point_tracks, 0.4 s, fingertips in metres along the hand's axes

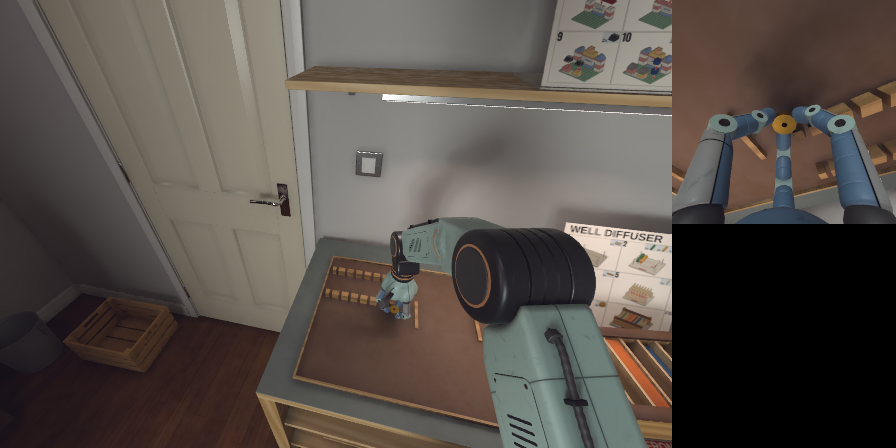R 173 252 796, 0 80 60, -34 -57 75, 22, tips 0 -19 145, 17 9 146, -17 9 146. Base. Camera 1573, 0 -80 -60
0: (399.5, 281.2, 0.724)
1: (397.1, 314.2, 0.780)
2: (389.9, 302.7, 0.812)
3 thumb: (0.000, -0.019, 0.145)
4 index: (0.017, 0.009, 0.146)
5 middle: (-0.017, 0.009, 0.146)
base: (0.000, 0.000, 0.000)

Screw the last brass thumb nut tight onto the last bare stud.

0: (406.9, 271.8, 0.696)
1: (402.7, 304.4, 0.759)
2: (397.4, 297.1, 0.779)
3 thumb: (0.000, -0.013, 0.143)
4 index: (0.008, 0.004, 0.142)
5 middle: (-0.008, 0.005, 0.142)
